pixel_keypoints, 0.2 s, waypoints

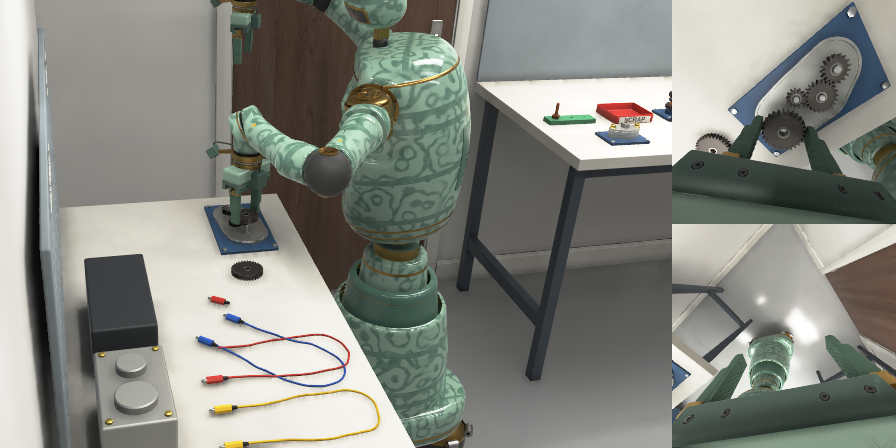R -258 -472 2394, -7 89 46, 15 -45 88, 110. L -204 -23 1941, -8 89 45, 56 -33 76, 57. Base. Camera 948, 7 -89 -46

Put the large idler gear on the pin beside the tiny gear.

R408181500401255500412236500 L412412500419478498400492502 B500500500
